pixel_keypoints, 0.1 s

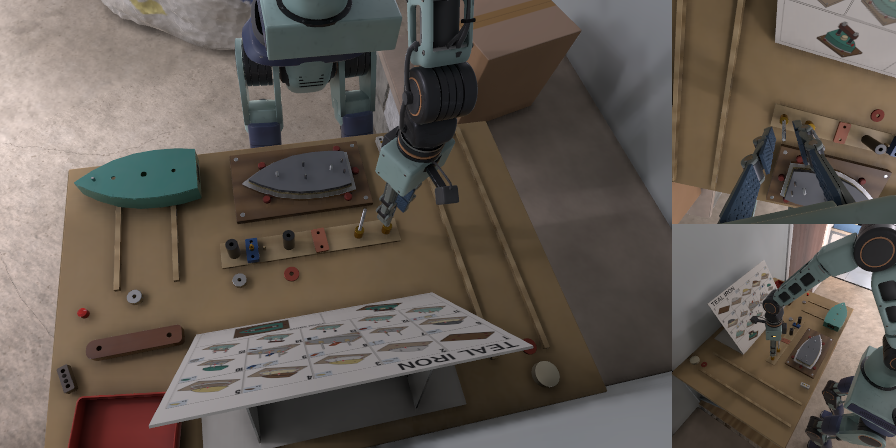R 103 -28 757, -7 46 89, -75 57 -35, 32. Base. Camera 747, 7 -45 -89

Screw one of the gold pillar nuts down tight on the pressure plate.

R568434543563476536544499537 B500500500
